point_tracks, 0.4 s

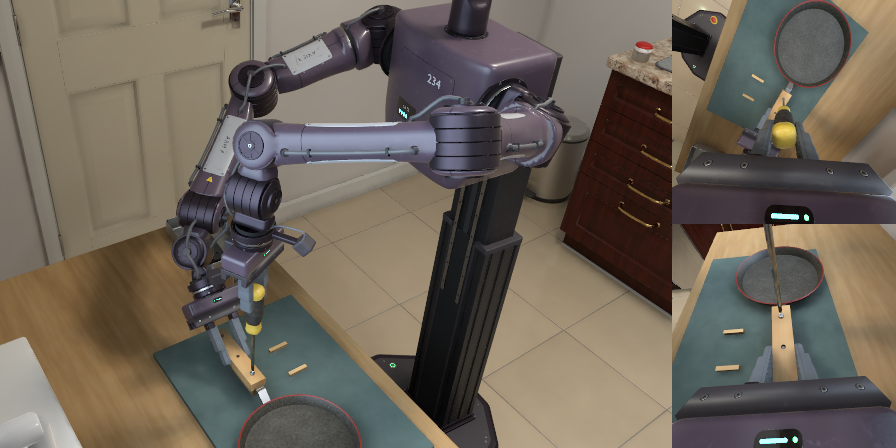R -188 243 1308, 39 92 -5, -80 31 -51, 30. L -136 122 1154, -7 80 60, -47 50 -73, 29. Base. Camera 1042, 7 -80 -60
0: (209.9, 293.8, 1.313)
1: (245.7, 348.0, 1.320)
2: (222.5, 358.8, 1.295)
10: (252.5, 239.7, 1.083)
11: (244.3, 305.6, 1.136)
12: (260.5, 288.6, 1.172)
base: (0.000, 0.000, 0.000)

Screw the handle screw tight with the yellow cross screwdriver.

0: (210.0, 293.7, 1.313)
1: (238.9, 351.1, 1.313)
2: (229.5, 355.5, 1.303)
10: (253.0, 238.9, 1.084)
11: (255.0, 300.1, 1.148)
12: (251.0, 292.1, 1.163)
